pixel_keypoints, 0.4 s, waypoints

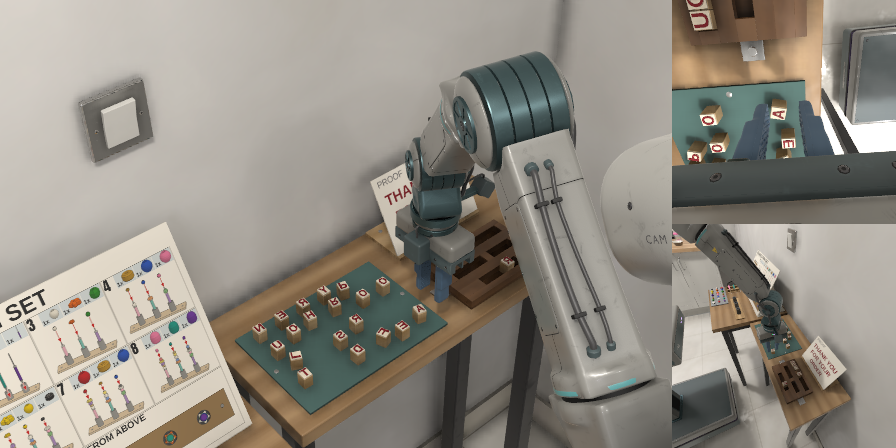R 140 90 1427, 3 77 64, 64 48 -60, 27. Base. Camera 1056, -3 -76 -64

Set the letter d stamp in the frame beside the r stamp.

R531555463521636465544663465 B500500500
